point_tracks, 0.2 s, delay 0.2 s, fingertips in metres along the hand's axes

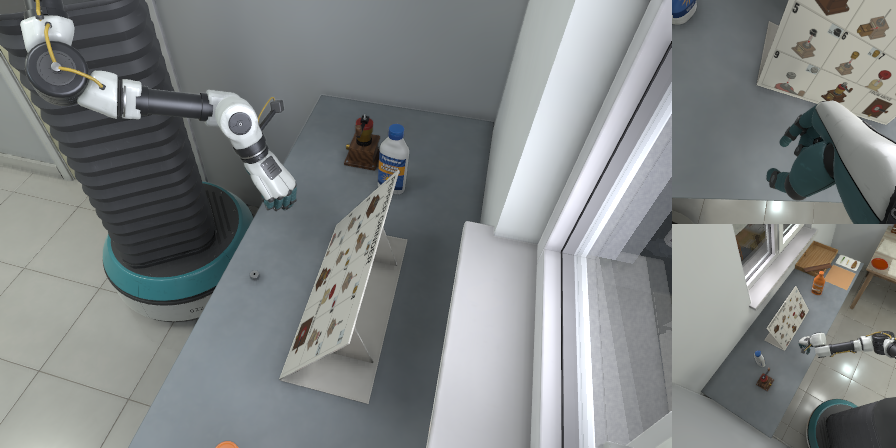R -133 -55 1095, -17 49 86, 78 59 -19, 18, tips 15 23 124, 15 70 125, 7 43 74, -10 40 66, -21 39 60. Base. Camera 873, -2 -66 -75
0: (279.3, 166.9, 0.993)
1: (269.2, 193.4, 1.099)
2: (282.2, 203.4, 1.092)
3 thumb: (0.015, 0.023, 0.124)
4 index: (0.015, 0.070, 0.125)
5 middle: (0.007, 0.043, 0.074)
6 ring: (-0.010, 0.040, 0.066)
7 little: (-0.021, 0.039, 0.060)
base: (0.000, 0.000, 0.000)

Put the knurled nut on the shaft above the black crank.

0: (270.0, 181.5, 0.979)
1: (268.3, 206.1, 1.090)
2: (277.4, 218.4, 1.076)
3 thumb: (0.015, 0.024, 0.124)
4 index: (0.015, 0.070, 0.126)
5 middle: (0.006, 0.043, 0.073)
7 little: (-0.021, 0.039, 0.059)
